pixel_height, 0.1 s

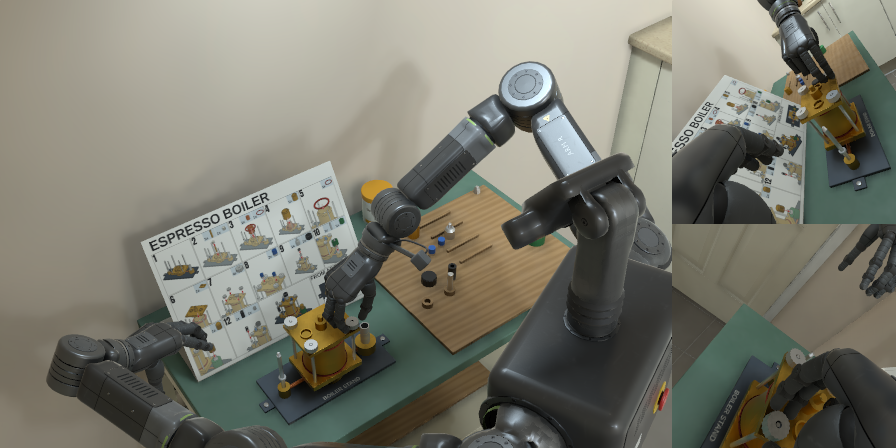R -34 1125 1004, -2 100 -2, -84 -3 -54, 27, tips 15 26 124, 24 68 126, 6 67 125, -10 40 66, -22 39 60. L -318 1072 857, 19 96 21, -61 28 -74, 96, tips 15 12 123, 21 -106 124, 4 -106 125, -13 -107 122, -28 -104 102. Base. Camera 1281, -4 66 75, 100 6 0

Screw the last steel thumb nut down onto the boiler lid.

R351319155500478500499t500500500i500500499m500500499r500500500l500500500 L181370209500500500500 B500500500
